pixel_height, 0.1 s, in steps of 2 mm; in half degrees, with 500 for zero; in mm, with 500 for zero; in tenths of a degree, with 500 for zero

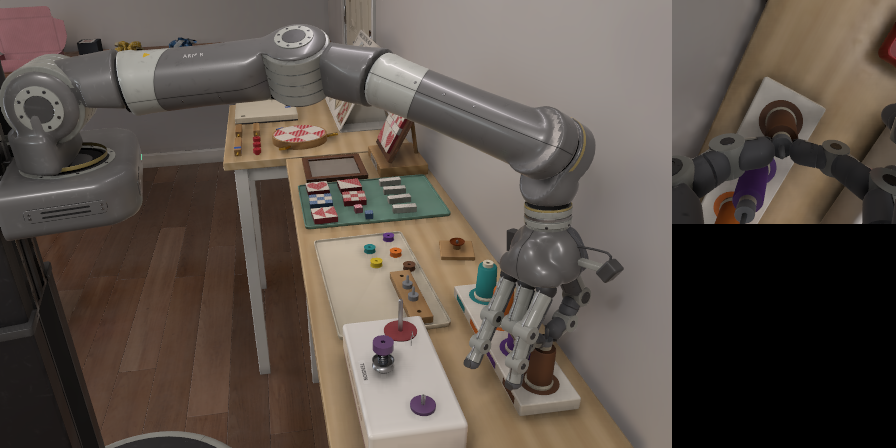R 273 536 663, 6 99 -13, -84 -2 -53, 11, tips 0 -20 158, 30 94 176, 0 15 160, -30 108 171. Base. Camera 1485, -2 46 89, 100 4 0

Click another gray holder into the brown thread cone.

R543337477500500500489t500520488i500500500m500468477r500501499 B500500500
